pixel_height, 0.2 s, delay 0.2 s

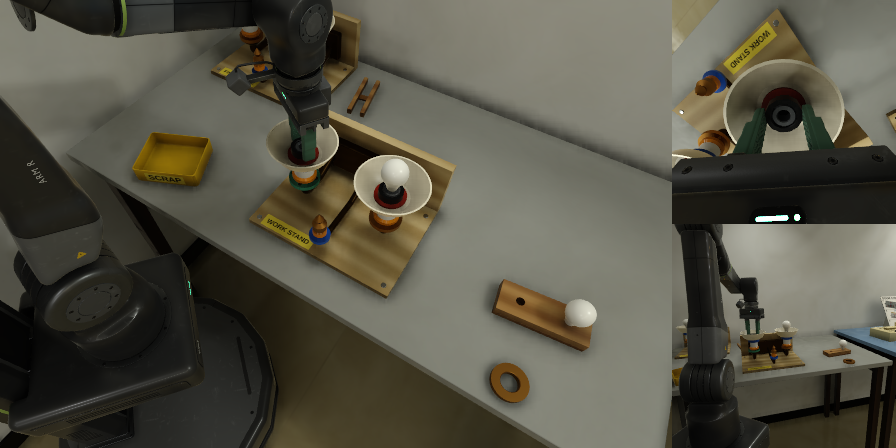R -44 498 504, 0 100 0, -43 0 90, 40. Camera 661, 2 83 56, 100 -2 0

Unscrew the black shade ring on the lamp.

R301142163500532500510
